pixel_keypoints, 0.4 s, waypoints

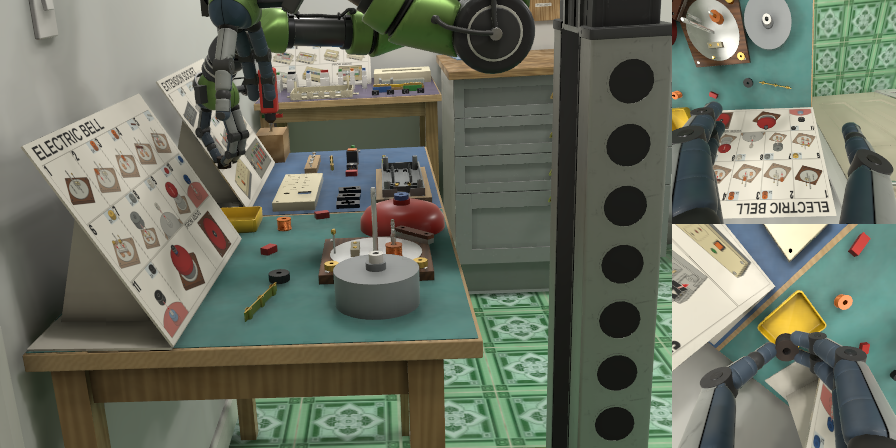R -207 -126 1459, 6 95 30, 79 14 -60, 15, tips 0 -16 145, 12 16 146, -12 17 146. L -116 -158 999, 6 95 29, -22 30 -93, 126, tips 0 75 145, 12 -74 147, -12 -74 147. Base. Camera 1255, -6 -95 -30

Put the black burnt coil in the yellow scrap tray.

R384346501387442498394445505t500510496i500493498m500489496 L398163500387325500425299500
